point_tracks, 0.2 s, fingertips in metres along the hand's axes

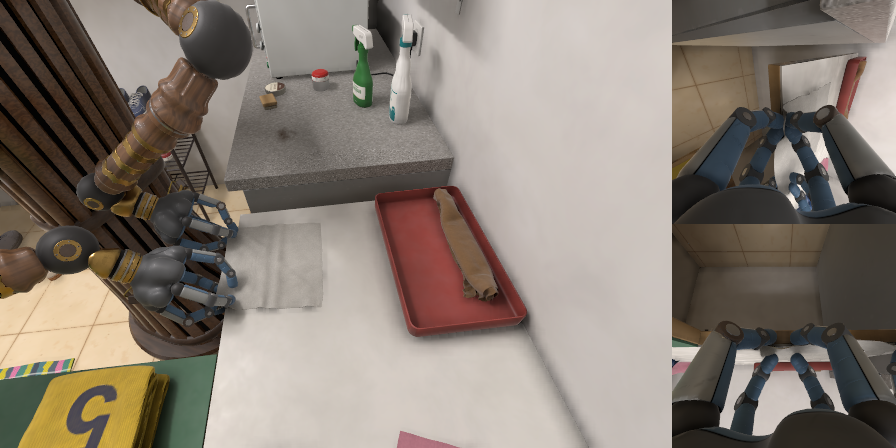R -243 156 679, 73 40 55, 40 -91 12, 36, tips 0 -28 177, 26 0 176, 0 28 176, -26 0 176. L -269 26 794, 82 33 47, 34 -94 8, 4, tips 0 13 175, 11 -1 174, 1 -11 174, -10 2 173. Base. Camera 1419, -5 -68 -74
0: (167.5, 277.7, 0.612)
1: (218.3, 306.2, 0.675)
2: (229.7, 282.2, 0.682)
3 thumb: (0.000, -0.028, 0.177)
4 index: (0.026, 0.000, 0.176)
5 middle: (0.000, 0.028, 0.176)
6 ring: (-0.026, 0.000, 0.176)
10: (180.4, 216.9, 0.737)
11: (231.4, 228.7, 0.794)
12: (228.0, 237.4, 0.793)
13 thumb: (0.000, 0.013, 0.175)
14 index: (0.011, -0.001, 0.174)
15 middle: (0.001, -0.011, 0.174)
16 ring: (-0.010, 0.002, 0.173)
base: (0.000, 0.000, 0.000)

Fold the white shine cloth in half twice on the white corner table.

0: (166.0, 278.2, 0.609)
1: (217.8, 305.3, 0.673)
2: (227.9, 284.2, 0.679)
3 thumb: (0.000, -0.024, 0.176)
4 index: (0.021, 0.000, 0.175)
5 middle: (0.000, 0.023, 0.175)
6 ring: (-0.022, 0.000, 0.175)
10: (180.4, 216.9, 0.737)
11: (231.1, 229.3, 0.794)
12: (228.3, 236.7, 0.793)
13 thumb: (0.000, 0.001, 0.167)
14 index: (-0.007, 0.000, 0.162)
15 middle: (0.000, 0.007, 0.162)
16 ring: (0.008, 0.000, 0.161)
